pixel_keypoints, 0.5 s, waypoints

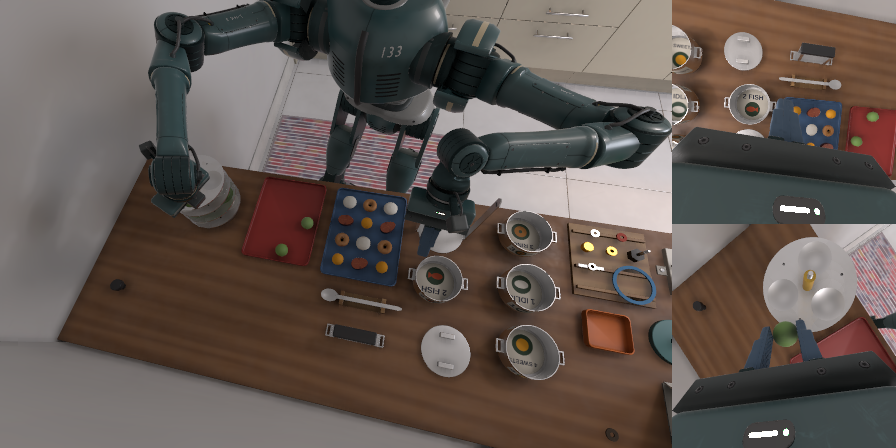R -347 -62 707, -36 9 93, 55 -79 29, 34. L 175 50 607, -10 77 63, -95 -27 17, 0. Base. Camera 833, -6 -37 -93

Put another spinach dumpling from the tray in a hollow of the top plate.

R330431530332458528346437524 L606462501579532502592539500 B500500500
